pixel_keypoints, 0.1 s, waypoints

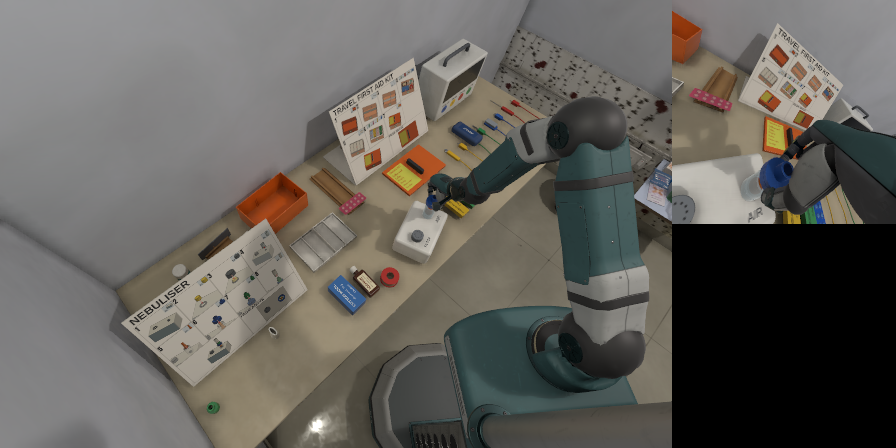R 307 -76 1125, -1 50 87, -21 -85 49, 25, tips 16 18 124, 16 70 125, 6 45 63. Base. Camera 1904, 1 -50 -87

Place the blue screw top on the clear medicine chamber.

R606429503597469506594458499t501517497i502484496m500500500 B500500501
